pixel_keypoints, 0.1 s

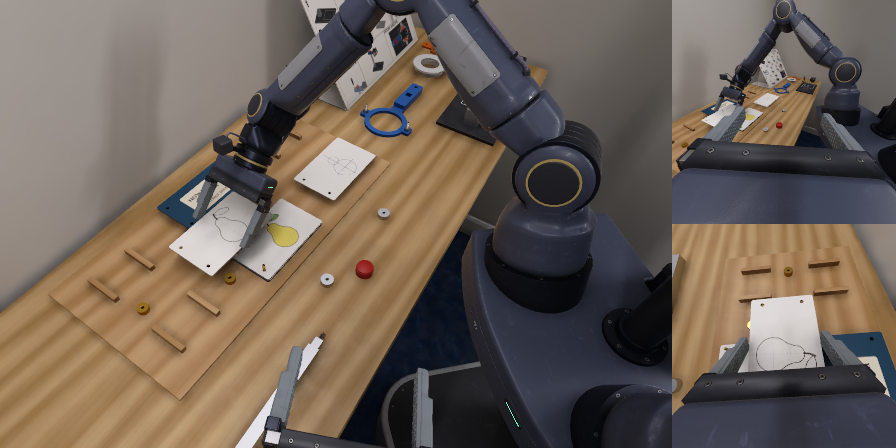R -207 5 850, -43 89 16, -83 -46 33, 104. L 20 142 443, 15 -66 74, 99 16 -6, 110. Base. Camera 731, 4 -63 -77

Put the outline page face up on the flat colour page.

R442402519439511520393470516 L502895500588739500454703500
